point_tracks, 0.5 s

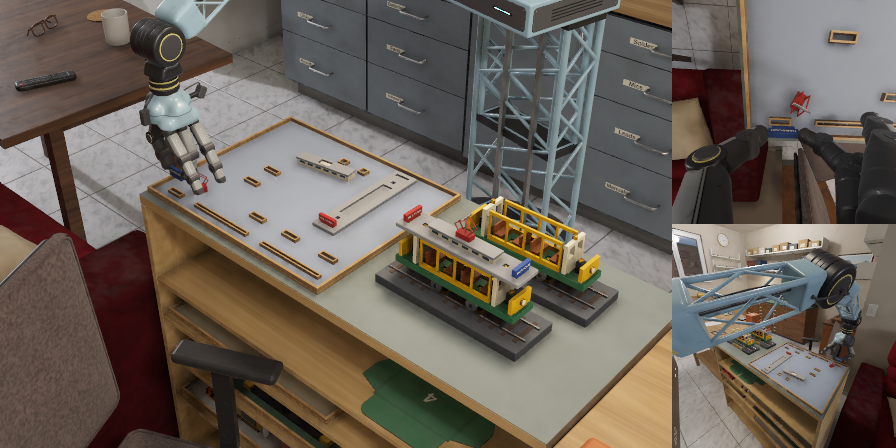R -336 -124 1971, 3 83 56, 72 37 -59, 38, tips 0 -33 176, 30 106 171, 0 29 178, -30 108 170. Camera 1957, -2 -82 -57
0: (167.9, 113.4, 1.904)
1: (167.0, 159.9, 1.988)
2: (184.1, 168.9, 1.954)
3: (0.000, -0.033, 0.176)
4: (0.030, 0.106, 0.171)
5: (0.000, 0.029, 0.178)
6: (-0.030, 0.108, 0.170)

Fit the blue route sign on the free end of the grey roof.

0: (214.9, 86.0, 1.879)
1: (215.1, 135.7, 1.958)
2: (228.7, 141.9, 1.933)
3: (0.000, -0.018, 0.171)
4: (0.030, 0.099, 0.175)
5: (0.000, 0.006, 0.170)
6: (-0.030, 0.101, 0.174)
